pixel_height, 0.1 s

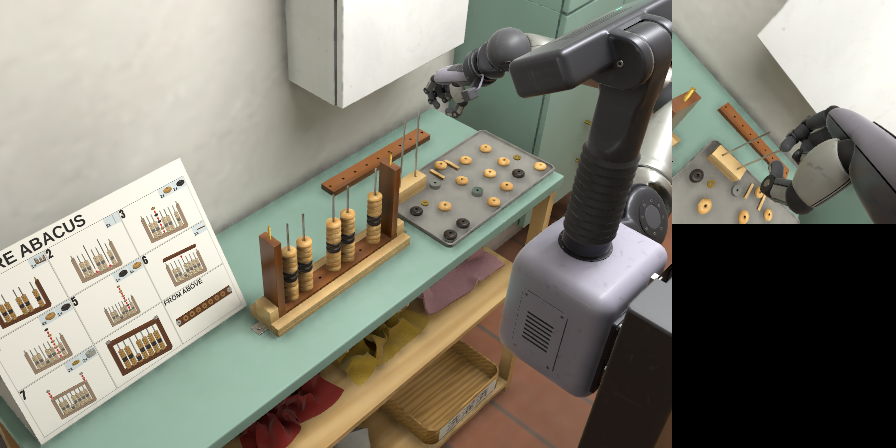R 195 812 1226, -5 100 5, -69 -8 72, 6, tips 14 26 90, 15 53 92, 5 37 62, -8 34 55. Base. Camera 1086, 0 66 75, 100 0 0

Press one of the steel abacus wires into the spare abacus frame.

R441111274500502500499t500500500i500500500m500500500r500500501 B500500500
